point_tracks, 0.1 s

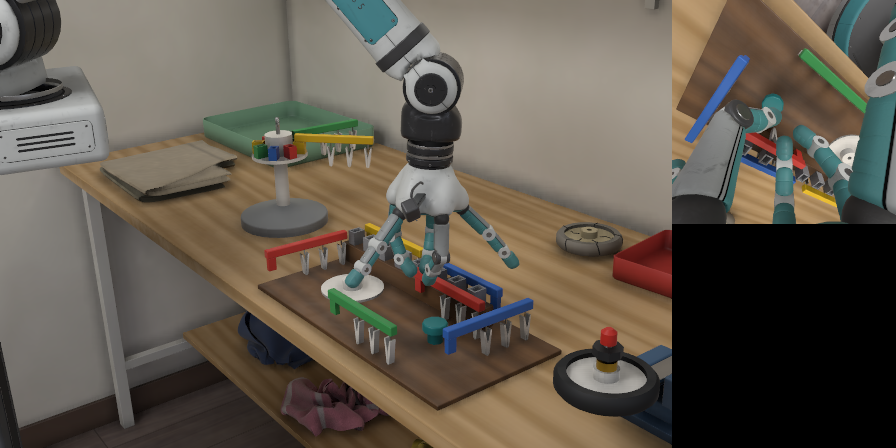R 117 61 1163, -2 94 35, -31 -34 89, 20, tips 0 -18 146, 113 -37 129, 10 14 147, -10 15 146, -112 -37 129. Base. Camera 1387, -5 -93 -36
0: (427.1, 183.6, 1.121)
1: (428.3, 274.6, 1.145)
2: (416.4, 263.2, 1.180)
3: (0.000, -0.018, 0.146)
4: (0.113, -0.037, 0.129)
5: (0.010, 0.014, 0.147)
6: (-0.010, 0.015, 0.146)
7: (-0.112, -0.037, 0.129)
base: (0.000, 0.000, 0.000)

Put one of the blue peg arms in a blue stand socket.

0: (454.5, 202.5, 1.089)
1: (458.8, 295.6, 1.112)
2: (440.2, 284.8, 1.145)
3: (0.000, -0.017, 0.146)
5: (0.011, 0.015, 0.146)
7: (-0.112, -0.036, 0.130)
